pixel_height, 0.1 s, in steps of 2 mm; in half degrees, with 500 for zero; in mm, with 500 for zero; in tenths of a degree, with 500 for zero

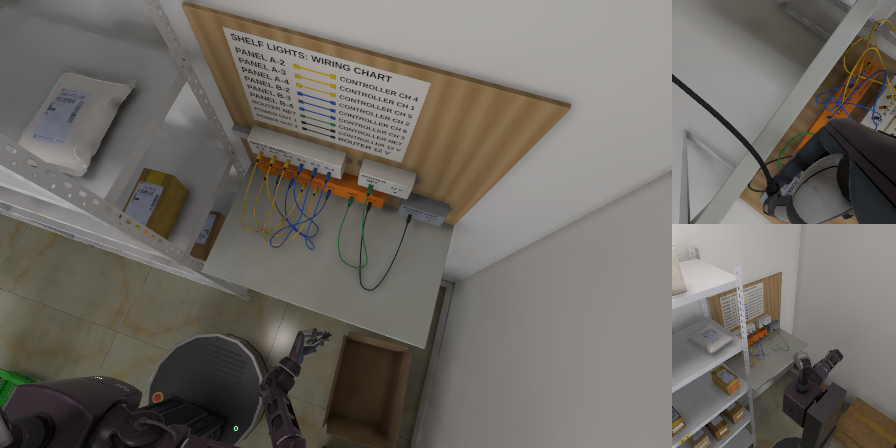R -27 1105 29, 94 20 28, -30 8 95, 1, tips 11 28 105, 14 48 107, 5 37 55, -8 35 49, -18 34 45. Base. Camera 1977, 1 94 33, 100 -1 0

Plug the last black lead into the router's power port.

R323335448500500500499t501510498i501490497m500500499r500500500l500500500 B500500500
